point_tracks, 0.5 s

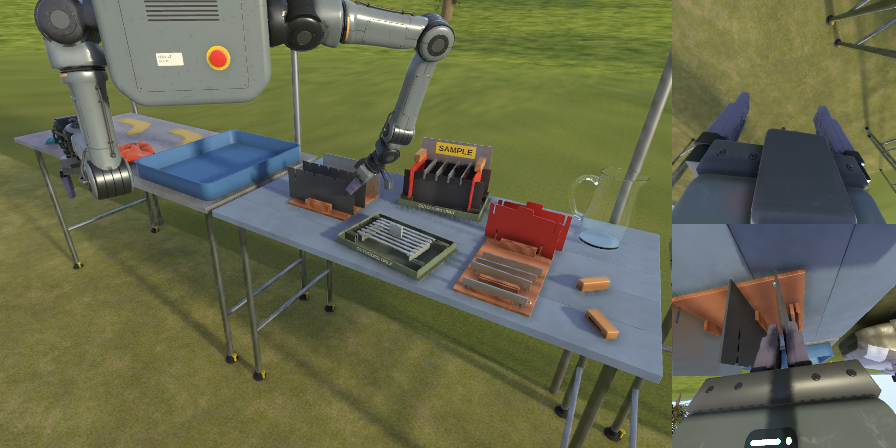R 57 -125 1464, -51 53 67, -56 39 -73, 14. L -790 -100 1335, 0 88 48, 98 -10 18, 94. Base. Camera 1592, 0 -88 -48
0: (370.7, 166.3, 1.383)
1: (353.9, 186.0, 1.477)
2: (348.7, 189.2, 1.452)
10: (77.7, 155.9, 1.278)
11: (107.9, 190.2, 1.346)
12: (69.3, 193.2, 1.325)
base: (0.000, 0.000, 0.000)

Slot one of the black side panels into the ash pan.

0: (353.7, 154.1, 1.402)
1: (344.5, 180.2, 1.489)
2: (339.4, 183.3, 1.464)
10: (77.7, 155.9, 1.278)
11: (107.8, 190.2, 1.346)
12: (69.2, 193.1, 1.325)
